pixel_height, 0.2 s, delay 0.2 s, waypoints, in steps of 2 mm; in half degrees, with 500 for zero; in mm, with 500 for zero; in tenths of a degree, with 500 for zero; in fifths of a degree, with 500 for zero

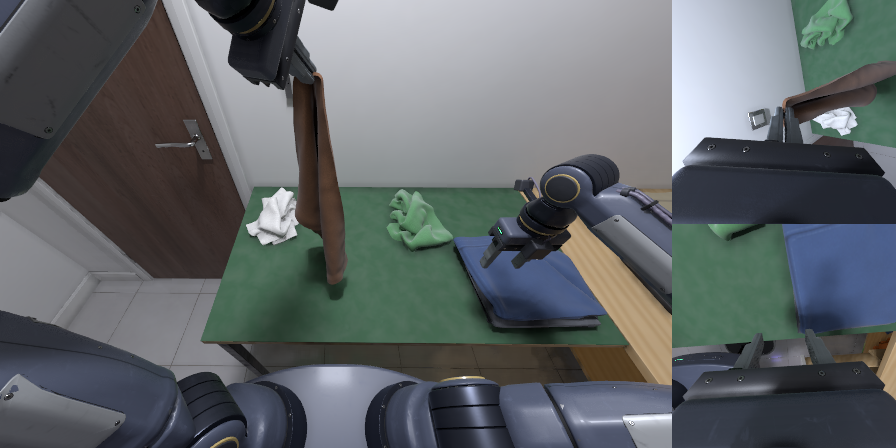R 361 459 291, 0 100 0, 100 0 -1, 60. L -44 124 404, 31 67 67, -28 74 -61, 3. Base. Head 0 49. Camera 1462, 0 75 66, 100 0 0

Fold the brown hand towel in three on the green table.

R501261501 L294040688514502494499 B500500500
